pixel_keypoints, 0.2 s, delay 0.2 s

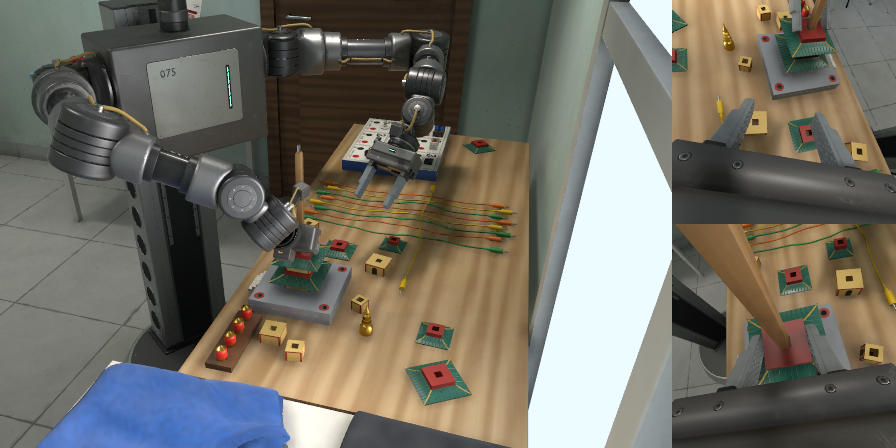R -70 43 1187, 19 21 96, 96 14 -23, 49. L 81 -58 1287, -48 86 -15, -76 -33 55, 67. Base. Camera 762, 1 -86 -51

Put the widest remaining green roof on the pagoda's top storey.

R448514501444526502485536499 L562389500 B500500500
